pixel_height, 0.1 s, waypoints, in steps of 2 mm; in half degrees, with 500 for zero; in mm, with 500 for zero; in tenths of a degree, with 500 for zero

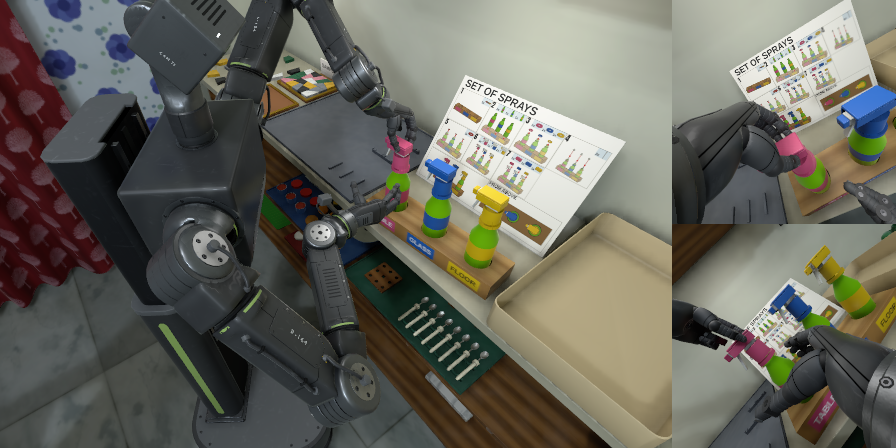R 67 586 698, 18 0 98, 98 0 -18, 81, tips 13 -11 103, 18 89 104, 3 89 105, -10 90 102, -23 85 87. L 133 517 764, 16 97 -19, -76 -1 -65, 23, tips 13 -20 104, 20 -56 105, 4 -55 105, -9 -36 47, -18 -35 43. Base. Camera 1569, -3 71 70, 100 4 0

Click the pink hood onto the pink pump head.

R374186492500499500500t500500500i500501500m500500500r500501500l499501499 L403145524500499500485t502473490i498512496m501513495r500501500l500500500 B500500500
